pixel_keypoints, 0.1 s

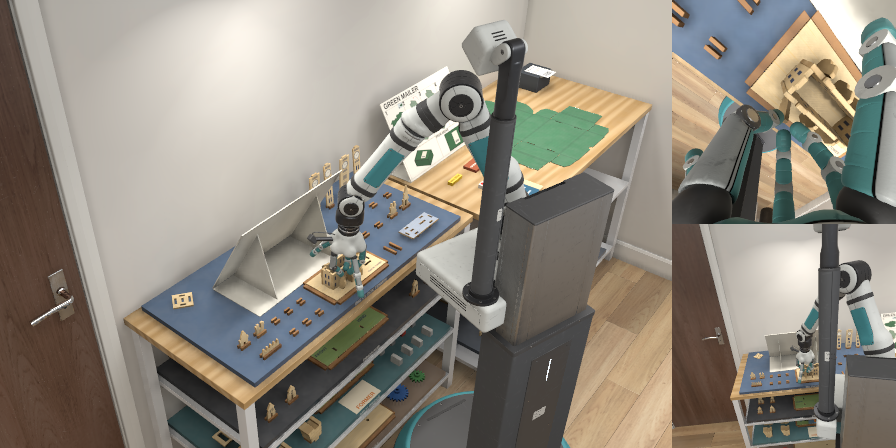R 25 131 2158, -6 77 63, 76 -38 53, 12, tips 0 -14 147, 103 -33 137, 9 12 147, -8 11 146, -106 -34 135. Base. Camera 1461, -1 -81 -58

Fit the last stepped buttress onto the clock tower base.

R512519500505569501511564498t500500500i508497494m500500500r500500500l495498495 B500500500
